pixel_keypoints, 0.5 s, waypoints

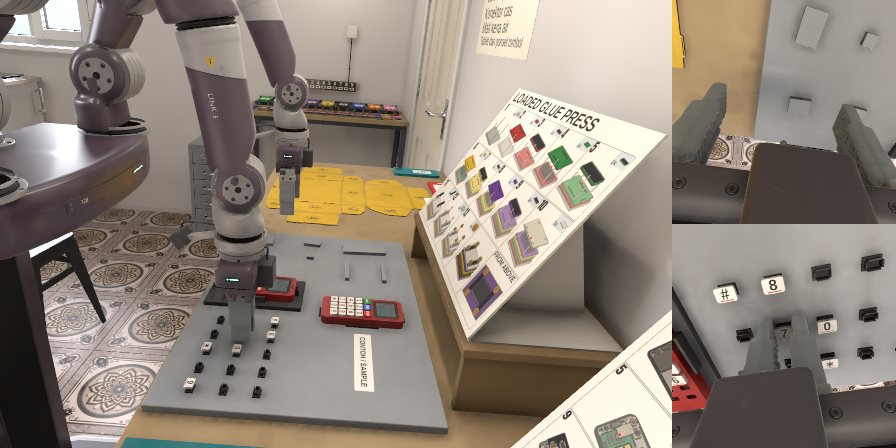R -136 151 655, -7 92 39, -3 39 -92, 15. L -98 -50 955, -6 92 39, -3 39 -92, 94. Base. Camera 1274, 7 -92 -39

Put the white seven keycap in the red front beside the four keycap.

R404484549407585542403600550 L455380501450477500457451500 B500500500
